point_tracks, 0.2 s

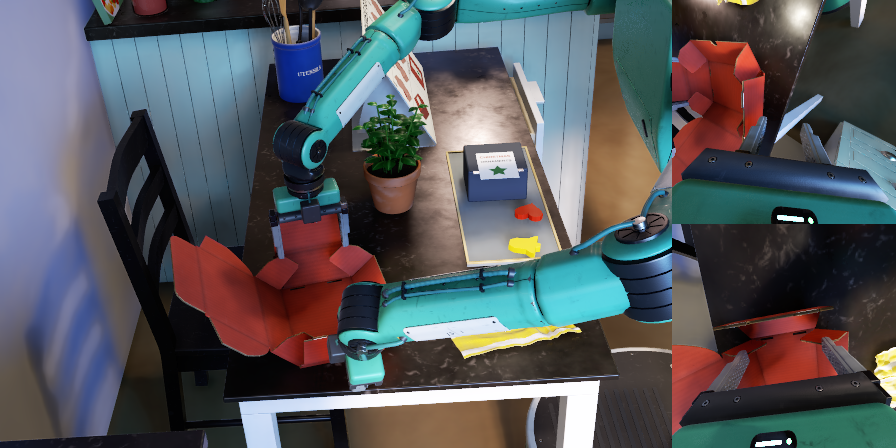R -42 37 1659, 8 82 57, 98 -18 12, 108. L 29 213 1375, -5 45 89, 16 89 -44, 50. Base. Camera 1043, -8 -83 -56
0: (304.7, 187.9, 1.590)
1: (276.8, 250.2, 1.651)
2: (345.9, 237.0, 1.667)
10: (360.6, 338.3, 1.268)
11: (358.3, 387.8, 1.360)
12: (350.3, 343.1, 1.390)
base: (0.000, 0.000, 0.000)

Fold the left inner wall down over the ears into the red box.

0: (306.4, 197.9, 1.600)
1: (282.8, 259.0, 1.662)
2: (344.1, 246.8, 1.675)
10: (359.4, 339.3, 1.269)
11: (357.4, 388.7, 1.360)
12: (349.4, 344.0, 1.391)
